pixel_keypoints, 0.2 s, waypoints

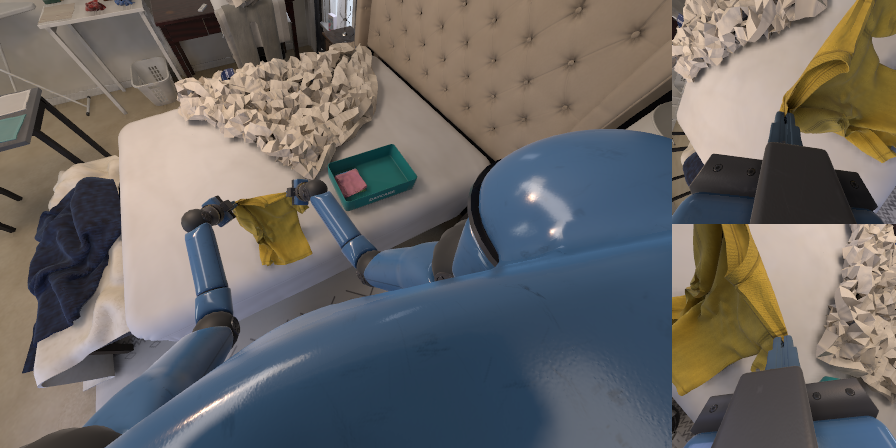R -189 -126 928, -55 -7 83, 0 -100 -8, 2. L -400 -71 864, 2 -29 96, 58 78 23, 2. Base. Camera 999, 0 -47 -88

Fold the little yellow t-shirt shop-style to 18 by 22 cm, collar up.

R464448523453457521453445521 L381478527397470523395467526 B500500500
